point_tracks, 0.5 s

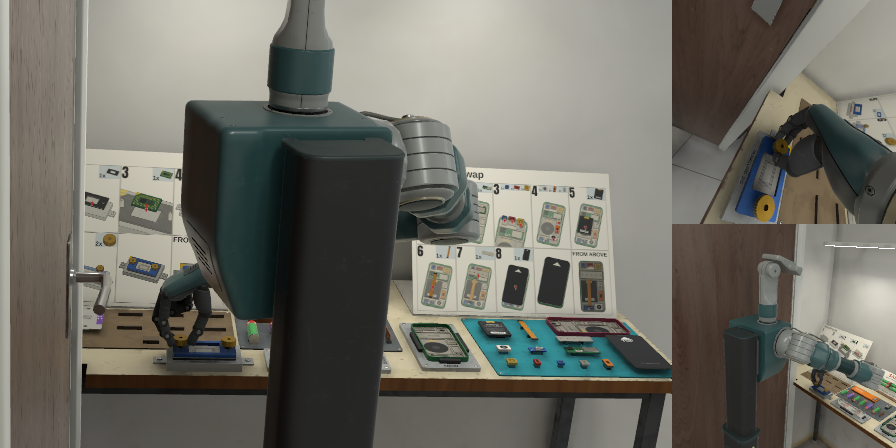R -257 188 1792, -12 95 29, -99 -8 -12, 17, tips 15 30 124, 24 62 126, 6 62 125, -10 42 56, -22 42 51. Base. Camera 768, 9 -95 -29
0: (185.5, 268.2, 1.757)
1: (191.2, 336.9, 1.794)
2: (168.8, 335.3, 1.789)
3: (0.015, 0.030, 0.124)
4: (0.024, 0.062, 0.126)
5: (0.006, 0.062, 0.125)
6: (-0.010, 0.042, 0.056)
7: (-0.022, 0.042, 0.051)
base: (0.000, 0.000, 0.000)

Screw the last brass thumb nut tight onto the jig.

0: (185.2, 270.5, 1.752)
1: (185.3, 340.1, 1.782)
2: (176.8, 335.6, 1.795)
3: (0.020, 0.045, 0.120)
4: (0.022, 0.049, 0.122)
5: (0.005, 0.052, 0.121)
6: (-0.010, 0.043, 0.056)
